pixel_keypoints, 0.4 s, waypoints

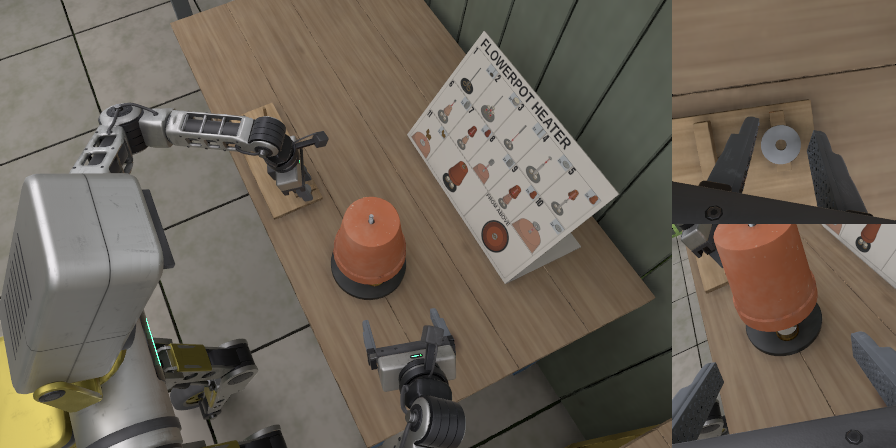R 108 164 898, -12 -47 87, 99 -16 5, 104. L -66 -83 1209, 31 40 87, 8 89 -44, 41. Base. Camera 1079, -3 -44 -90

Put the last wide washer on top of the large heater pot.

R582723500527656500600637500 L449404502470457505469431499 B500500500
